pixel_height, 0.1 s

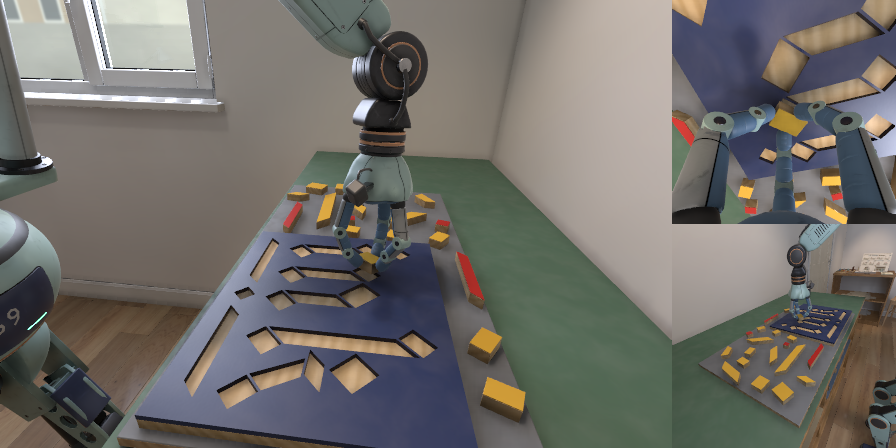R 58 262 446, -2 99 -10, -61 7 79, 25, tips 0 -19 146, 18 10 146, -18 10 147. Base. Camera 324, 1 43 90, 100 -2 0

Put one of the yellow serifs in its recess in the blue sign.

R371255062500500500485t500501500i494498498m506499498 B500500500
